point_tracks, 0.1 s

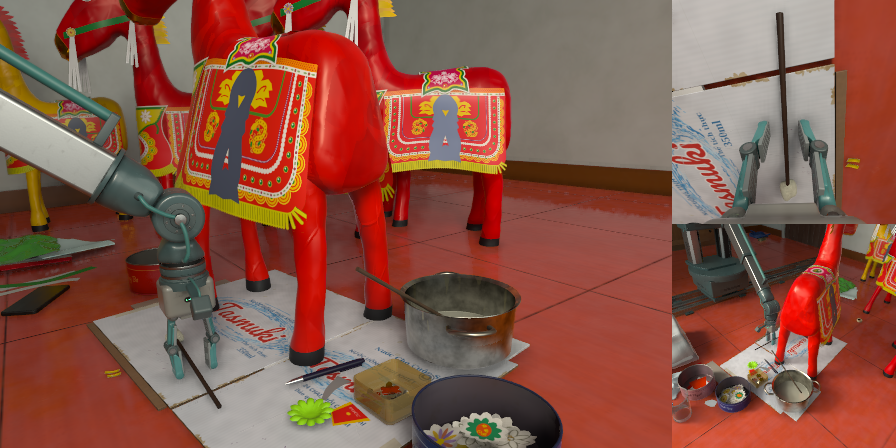R -214 208 715, 4 97 22, -85 15 -51, 37. Base. Camera 374, -4 -97 -23
0: (184.4, 285.8, 0.688)
1: (211.9, 355.3, 0.729)
2: (174.4, 366.6, 0.701)
base: (0.000, 0.000, 0.000)

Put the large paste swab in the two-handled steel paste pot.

0: (184.5, 286.4, 0.688)
1: (208.8, 356.8, 0.727)
2: (178.0, 366.1, 0.704)
